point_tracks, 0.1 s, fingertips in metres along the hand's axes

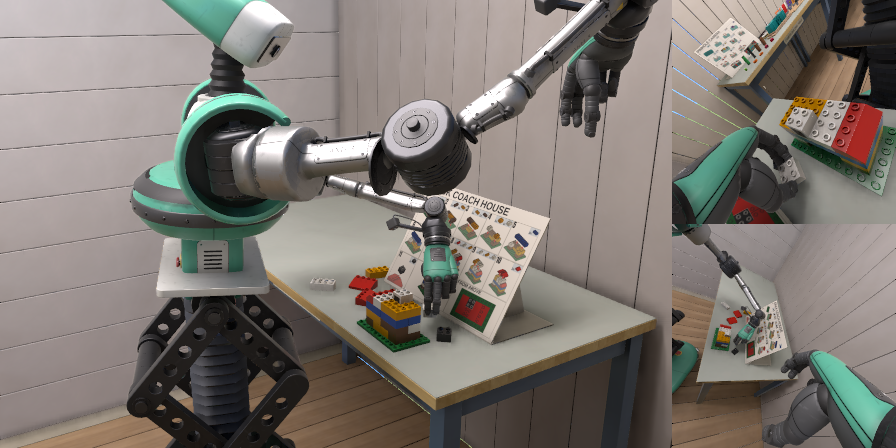R 363 -151 944, 1 95 30, 7 -30 95, 77, tips 15 1 124, 24 93 125, 6 92 125, -10 40 66, -22 39 59. L 217 186 1450, 1 96 29, 6 -29 95, 25, tips 15 -26 124, 24 -66 125, 7 -67 125, -10 -40 59, -21 -40 53. Base. Camera 1426, -1 -96 -30
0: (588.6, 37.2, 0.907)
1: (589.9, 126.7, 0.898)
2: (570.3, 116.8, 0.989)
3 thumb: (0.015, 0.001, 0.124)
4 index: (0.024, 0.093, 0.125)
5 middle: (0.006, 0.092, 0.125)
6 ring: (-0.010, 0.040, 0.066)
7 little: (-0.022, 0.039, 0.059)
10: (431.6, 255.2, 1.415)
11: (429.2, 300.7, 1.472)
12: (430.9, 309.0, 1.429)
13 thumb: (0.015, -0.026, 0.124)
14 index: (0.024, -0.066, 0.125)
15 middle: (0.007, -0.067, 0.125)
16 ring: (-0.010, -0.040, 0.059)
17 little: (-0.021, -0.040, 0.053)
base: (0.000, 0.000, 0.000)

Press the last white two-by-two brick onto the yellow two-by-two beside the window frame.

0: (588.6, 37.2, 0.907)
1: (589.9, 126.7, 0.897)
2: (570.2, 116.8, 0.990)
4 index: (0.024, 0.094, 0.125)
7 little: (-0.021, 0.040, 0.059)
10: (438.1, 236.8, 1.397)
11: (434.4, 284.8, 1.447)
12: (438.2, 290.0, 1.418)
13 thumb: (0.018, -0.057, 0.112)
14 index: (0.022, -0.049, 0.119)
15 middle: (0.006, -0.052, 0.119)
16 ring: (-0.010, -0.041, 0.057)
17 little: (-0.021, -0.041, 0.052)
